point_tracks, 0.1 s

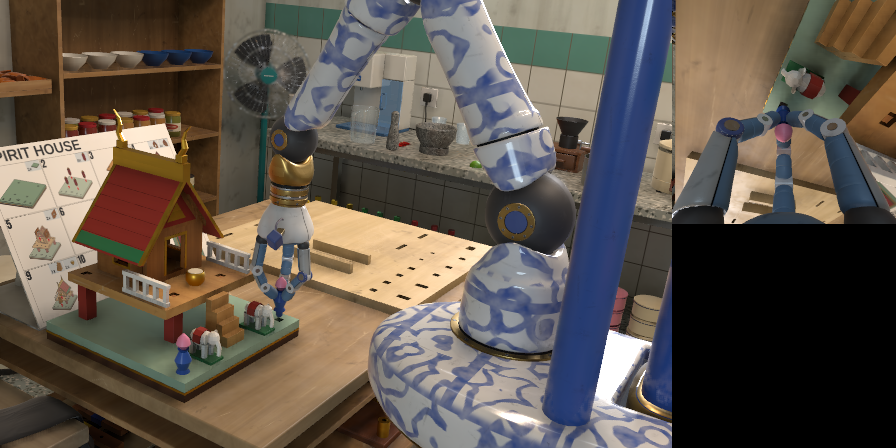R -90 107 1192, -10 95 30, -79 -26 55, 10, tips 0 -13 146, 11 6 146, -11 6 146. Base. Camera 555, 8 -95 -30
0: (285.7, 218.8, 1.157)
1: (286.3, 291.8, 1.184)
2: (272.7, 286.2, 1.201)
3: (0.000, -0.013, 0.146)
4: (0.011, 0.006, 0.146)
5: (-0.011, 0.006, 0.146)
base: (0.000, 0.000, 0.000)

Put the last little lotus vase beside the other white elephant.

0: (285.1, 222.1, 1.158)
1: (284.0, 294.0, 1.188)
2: (274.8, 290.3, 1.199)
3: (0.000, -0.006, 0.143)
4: (0.001, 0.001, 0.140)
5: (-0.002, 0.001, 0.141)
